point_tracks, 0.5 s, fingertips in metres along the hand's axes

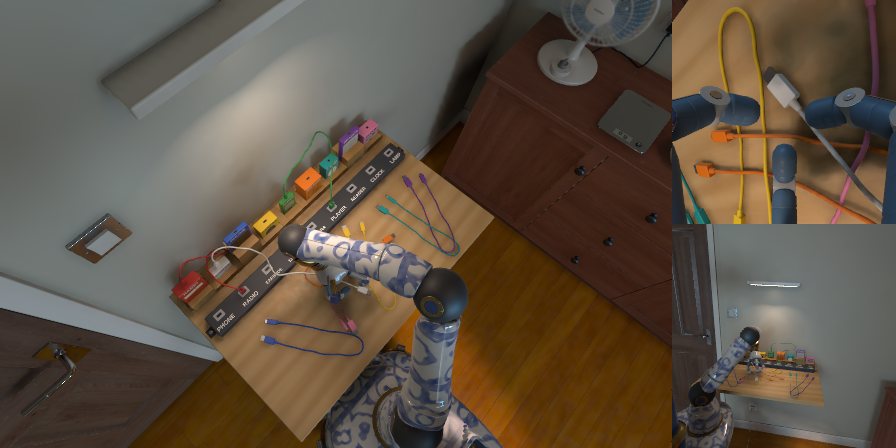R 48 154 1037, 55 47 70, -79 1 61, 34, tips 0 -26 134, 21 12 132, -21 12 132. Base. Camera 1052, 0 -39 -92
0: (327.6, 264.1, 0.953)
1: (362.0, 283.2, 1.020)
2: (345.1, 281.5, 1.053)
3 thumb: (0.000, -0.026, 0.134)
4 index: (0.021, 0.012, 0.132)
5 middle: (-0.021, 0.012, 0.132)
base: (0.000, 0.000, 0.000)

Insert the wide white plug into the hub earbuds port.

0: (327.2, 264.8, 0.958)
1: (362.5, 283.8, 1.023)
2: (343.6, 282.0, 1.060)
3 thumb: (0.000, -0.028, 0.133)
4 index: (0.024, 0.014, 0.133)
5 middle: (-0.024, 0.014, 0.133)
